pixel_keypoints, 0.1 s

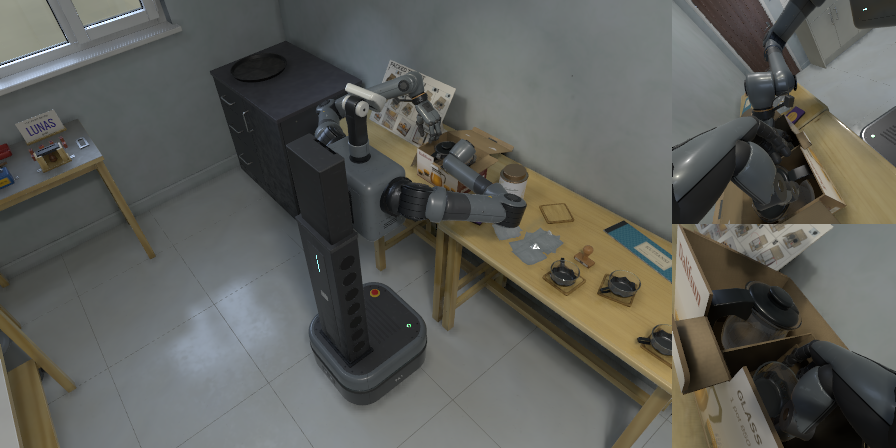R 517 -200 1929, 14 72 68, 40 -67 62, 53, tips 17 2 124, 28 96 125, 6 45 63, -14 43 56. L 364 -351 1894, 11 71 69, -61 -51 61, 36, tips 16 -20 124, 26 -73 125, 6 -73 125, -13 -40 66. Base. Camera 2055, -11 -71 -69

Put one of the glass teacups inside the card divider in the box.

R626389500623435498627416502t500493500i500505500m500500501r500500501 L590328500583363502596373498t500500500i500500500m500500500r500500500 B500500500
